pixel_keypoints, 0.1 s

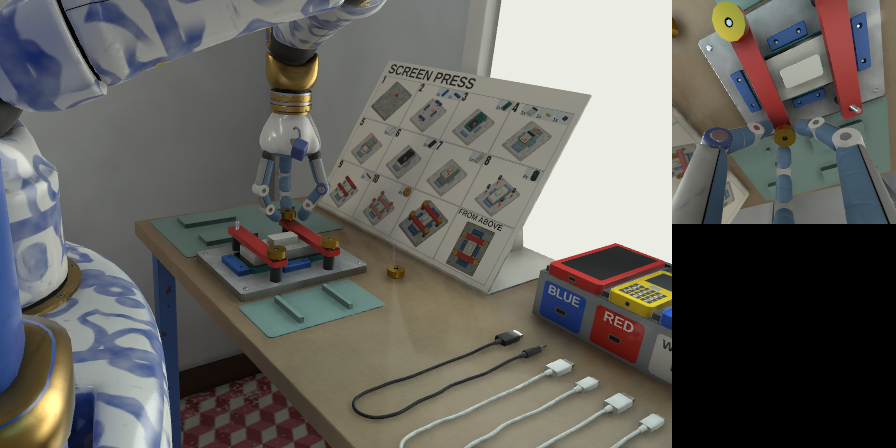R -72 -22 906, -5 93 35, -95 -15 27, 30, tips 0 -23 146, 20 11 146, -20 12 146. Base. Camera 359, 6 -94 -35

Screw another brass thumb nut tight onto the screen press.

R454359499466475512437476487t500500500i500500500m500500500 B500500500
